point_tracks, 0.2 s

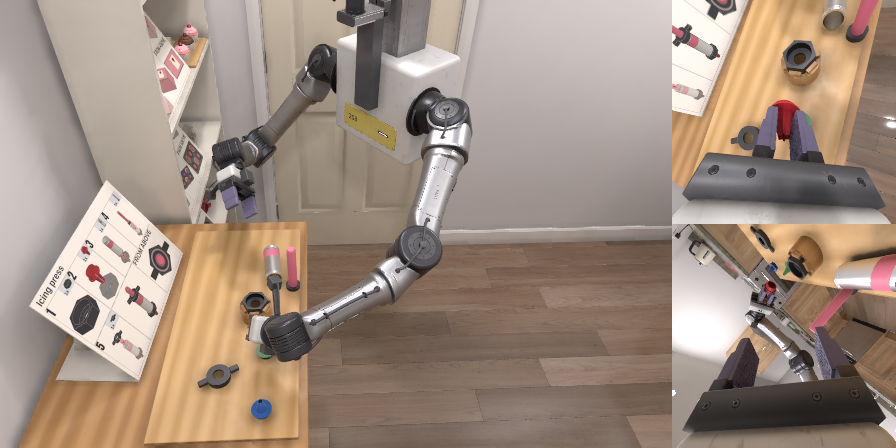R -246 -42 1302, 27 88 -40, 43 26 86, 70. L -165 228 1109, -43 8 90, 89 19 41, 18. Base. Camera 1031, 1 -76 -65
0: (231.8, 168.4, 1.350)
1: (229.8, 201.6, 1.263)
2: (250.3, 211.6, 1.341)
10: (278.5, 332.2, 1.001)
11: (269.0, 326.6, 1.117)
12: (252.5, 324.7, 1.101)
base: (0.000, 0.000, 0.000)

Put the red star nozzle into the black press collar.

0: (232.2, 176.4, 1.325)
1: (234.5, 208.8, 1.236)
2: (251.1, 220.5, 1.317)
10: (282.3, 332.0, 1.011)
11: (268.2, 317.2, 1.124)
12: (254.2, 315.8, 1.107)
